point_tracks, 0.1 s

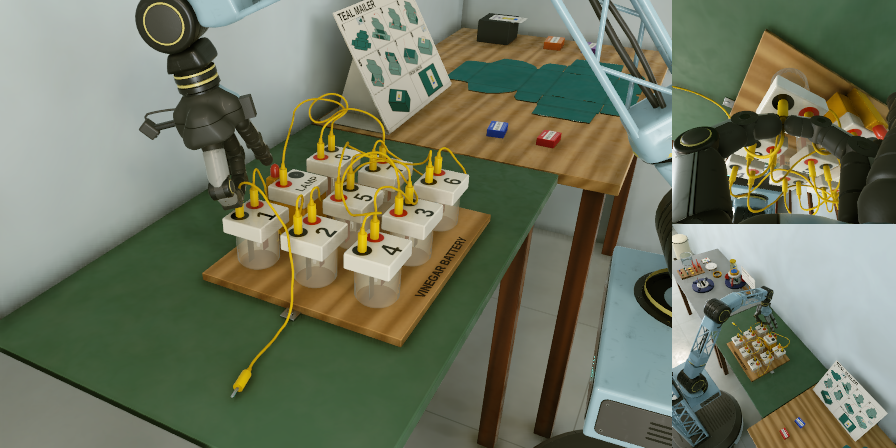R -147 -39 1014, 24 85 48, 3 -49 87, 1, tips 0 -14 156, 30 114 165, 0 10 158, -30 118 163. Base. Camera 598, 0 -87 -50
0: (212.5, 124.3, 0.957)
1: (236.9, 200.3, 1.005)
2: (239.1, 193.8, 1.023)
3: (0.000, -0.014, 0.156)
4: (0.030, 0.114, 0.165)
5: (0.000, 0.010, 0.158)
6: (-0.030, 0.118, 0.163)
base: (0.000, 0.000, 0.000)

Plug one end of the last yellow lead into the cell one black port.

0: (213.9, 130.3, 0.962)
1: (238.7, 205.2, 1.010)
2: (240.8, 199.1, 1.028)
3: (0.000, -0.009, 0.154)
4: (0.030, 0.114, 0.166)
5: (0.000, 0.000, 0.154)
6: (-0.030, 0.116, 0.164)
